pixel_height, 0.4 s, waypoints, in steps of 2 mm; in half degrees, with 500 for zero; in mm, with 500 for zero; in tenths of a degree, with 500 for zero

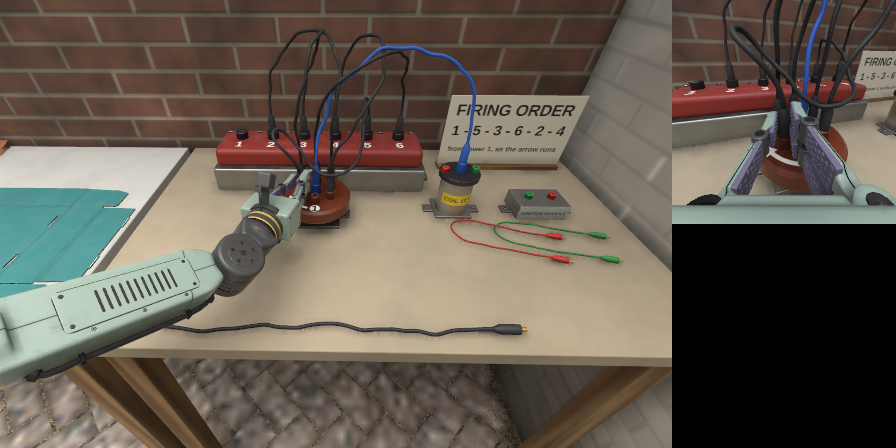R -75 354 546, 27 7 96, 96 0 -27, 15. Base. Camera 1307, 0 64 76, 100 0 0

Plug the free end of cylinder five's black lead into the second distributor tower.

R297181478500500500510 B500500500
